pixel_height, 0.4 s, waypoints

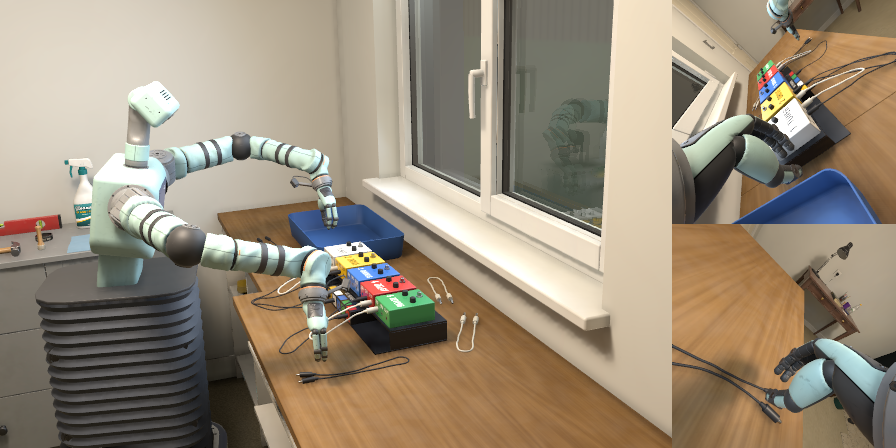R -73 742 1480, 0 100 0, 0 0 -100, 20, tips 13 23 104, 20 56 105, 5 55 105. L -59 649 2175, 0 100 0, -46 0 89, 20, tips 13 -23 105, 20 -56 105, 5 -56 105. Base. Camera 804, -2 29 96, 100 5 0

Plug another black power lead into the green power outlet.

R309366022500502500501t500500500i501500500m500499499 L327223155499500499499t500500500i500500500m500500500 B500500500
